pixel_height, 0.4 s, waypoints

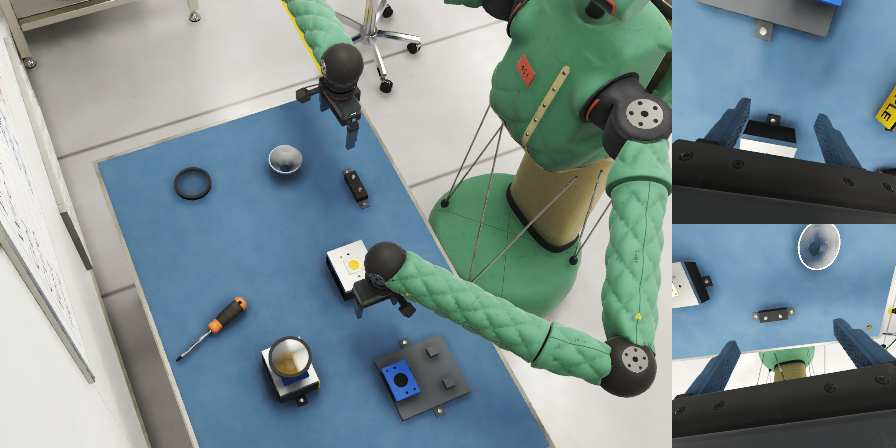R 78 1518 1134, 0 100 0, -49 0 87, 110. L 172 1673 755, 0 100 0, -91 0 -40, 76. Base. Camera 1766, 4 87 50, 100 -5 0

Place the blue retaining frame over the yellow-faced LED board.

R336124248 L402374063500500500500 B500500500
